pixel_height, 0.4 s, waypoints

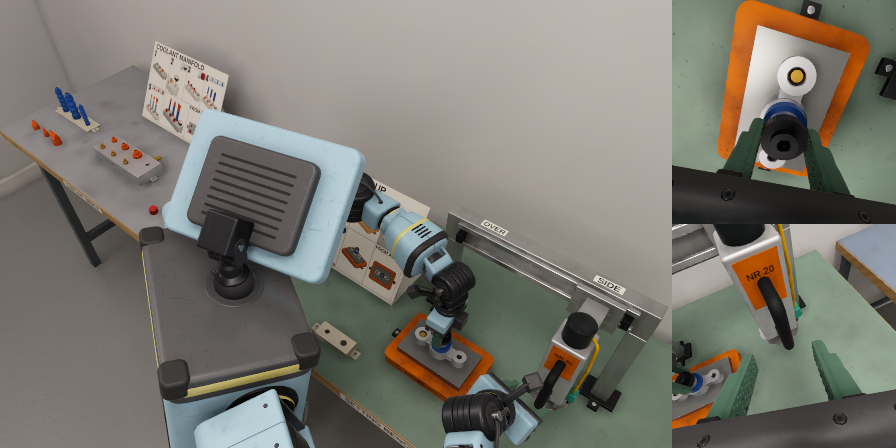R 314 935 470, 64 63 45, 58 -1 -81, 56. L 221 1134 736, 0 100 0, 61 0 79, 40. Base. Camera 1248, -2 71 70, 100 3 0

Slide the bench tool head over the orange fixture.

R526399314 L442335114499499500513 B500500500
